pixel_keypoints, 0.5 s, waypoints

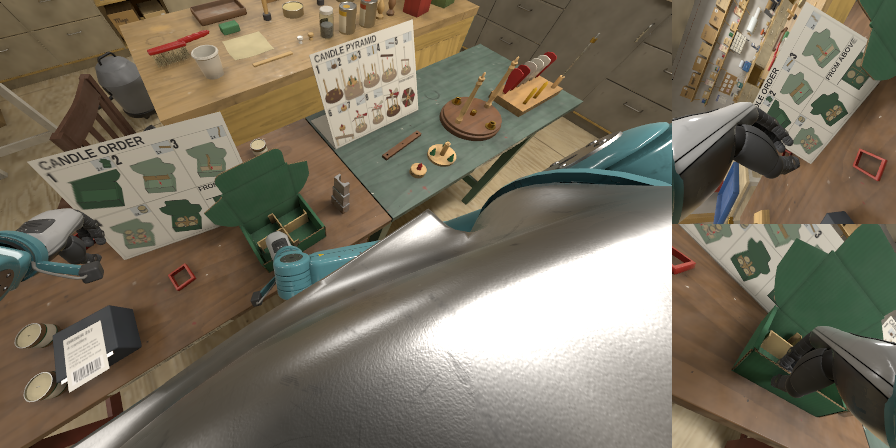R -145 86 627, -5 38 92, -44 -84 32, 0, tips 15 39 124, 22 50 125, 5 53 125. L -448 46 424, -28 44 85, 33 88 -35, 18, tips 15 -30 125, 21 -63 126, 4 -64 125. Base. Camera 649, 0 -46 -89

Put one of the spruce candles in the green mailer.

R440524501450549502447539501t500499500i500501500m500501500 L206491497258548500259524496t500500500m500500500 B500500500
